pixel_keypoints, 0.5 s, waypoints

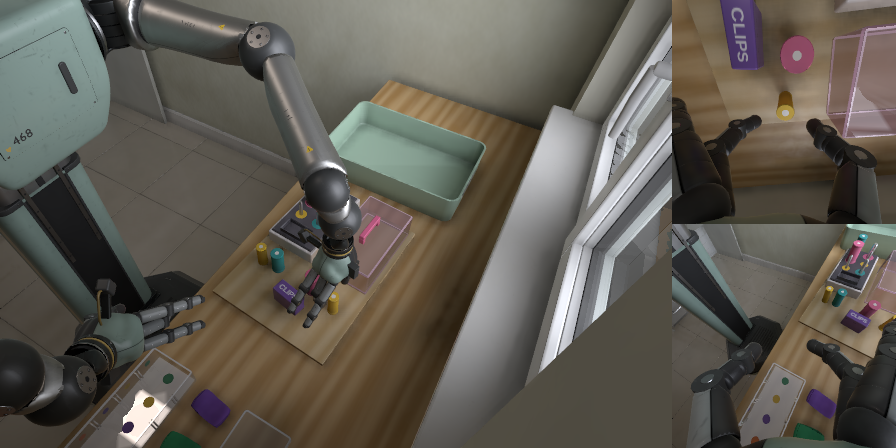R -331 146 733, -4 -20 98, 100 0 4, 52, tips 0 -35 145, 23 103 129, 0 34 146, -23 101 131. L -5 140 943, -5 65 76, 69 -53 50, 52, tips 0 36 145, 23 -103 129, 0 -34 147, -23 -103 129. Base. Camera 923, 4 -64 -77

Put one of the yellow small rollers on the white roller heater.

R271677503281627502328627503t500499500i500500500m500500500r500502499 L500545503509577504484610501t500500500i500500500m500500500r500500500 B500500500
